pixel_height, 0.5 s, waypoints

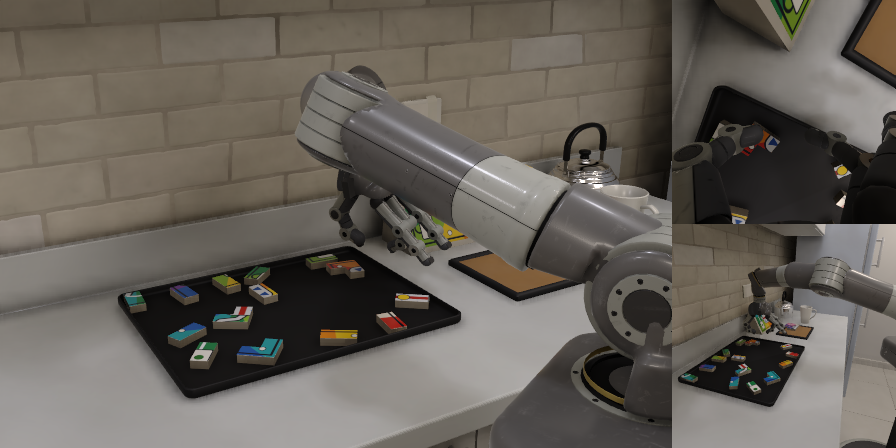R 66 505 1335, 12 99 10, 80 -4 -60, 51, tips 0 -38 161, 30 124 157, 0 36 163, -30 124 157. Base. Camera 562, 0 33 94, 100 1 0

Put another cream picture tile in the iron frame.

R270257044511466495500t500500501i500500500m500500500r500500500 B500500500
